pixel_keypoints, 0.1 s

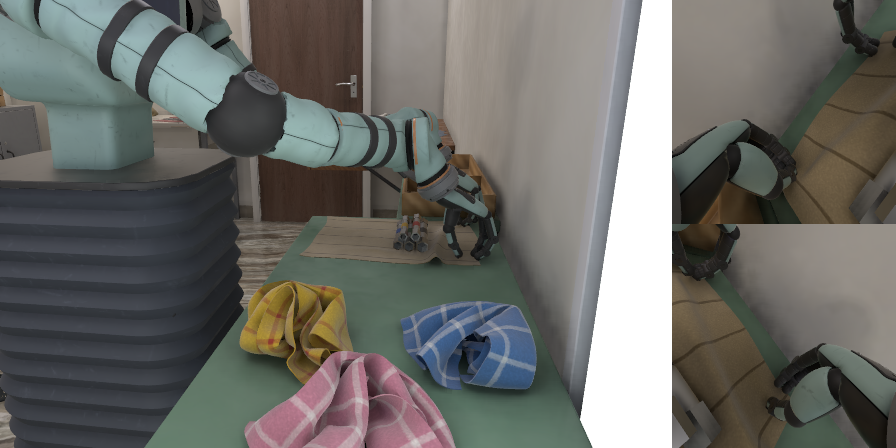R 210 45 821, 1 96 29, 100 -1 1, 14, tips 13 29 103, 17 54 104, 4 57 104. L 243 -5 992, 2 96 28, -95 -8 31, 0, tips 15 -38 100, 17 -47 103, 4 -53 103. Base. Camera 297, -1 -96 -29

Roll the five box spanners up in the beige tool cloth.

R632434500620542500633542500t501514495i500490497m500494498 L625405502616495502627496502t500495499i500505499m500504500 B500500500
